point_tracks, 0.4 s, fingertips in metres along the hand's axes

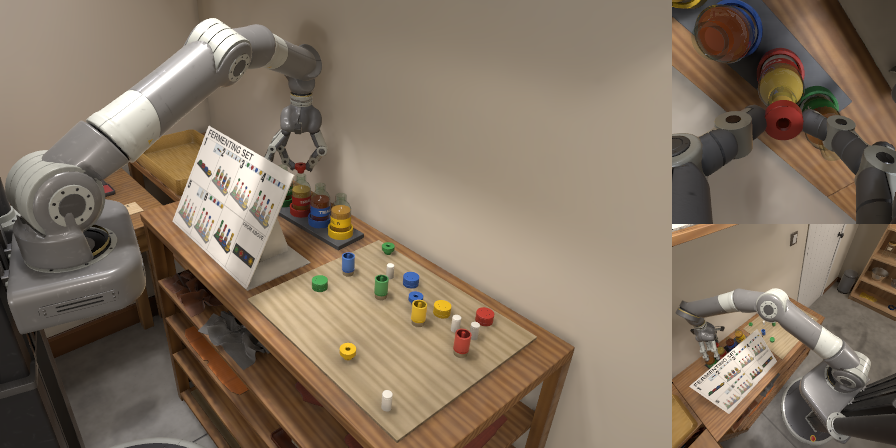R -100 -172 1523, -4 86 51, -100 -8 5, 25, tips 0 -25 174, 30 95 176, 0 22 177, -30 94 176. Base. Camera 796, 1 -86 -50
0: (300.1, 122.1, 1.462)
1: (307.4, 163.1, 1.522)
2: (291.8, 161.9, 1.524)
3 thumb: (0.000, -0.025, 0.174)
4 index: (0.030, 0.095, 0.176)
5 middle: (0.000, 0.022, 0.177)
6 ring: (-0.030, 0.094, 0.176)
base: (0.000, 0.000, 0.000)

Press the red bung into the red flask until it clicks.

0: (300.2, 125.7, 1.467)
1: (304.9, 166.2, 1.528)
2: (294.5, 165.4, 1.529)
3 thumb: (0.000, 0.006, 0.160)
5 middle: (0.000, -0.024, 0.151)
